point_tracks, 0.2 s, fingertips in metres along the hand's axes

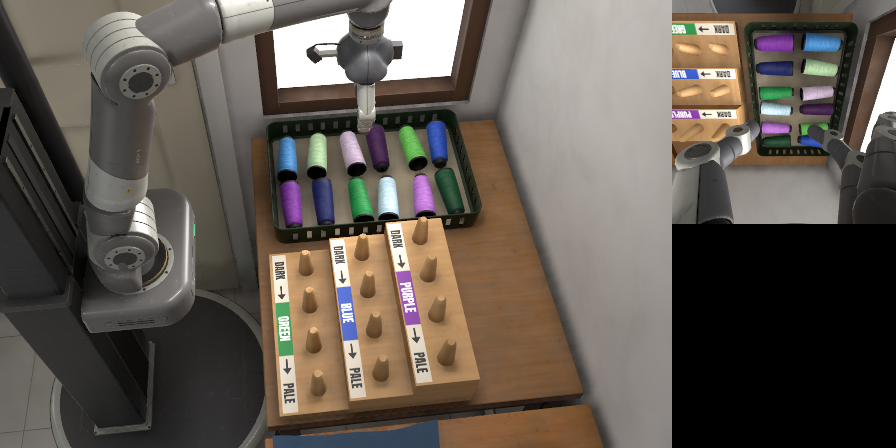R 50 -225 1316, -1 57 82, -6 -82 57, 65, tips 0 -46 176, 30 121 160, 0 43 178, -30 121 160. Base. Camera 1243, 1 -57 -82
0: (363.8, 57.2, 1.217)
1: (363.0, 121.8, 1.292)
2: (359.4, 89.5, 1.340)
3 thumb: (0.000, -0.046, 0.176)
4 index: (0.030, 0.121, 0.160)
5 middle: (0.000, 0.043, 0.178)
6 ring: (-0.030, 0.121, 0.160)
base: (0.000, 0.000, 0.000)

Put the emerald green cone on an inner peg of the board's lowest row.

0: (362.3, 57.8, 1.224)
1: (357.3, 117.6, 1.306)
2: (362.6, 92.5, 1.342)
3 thumb: (0.000, -0.039, 0.175)
4 index: (0.030, 0.123, 0.158)
5 middle: (0.000, 0.033, 0.176)
6 ring: (-0.030, 0.123, 0.158)
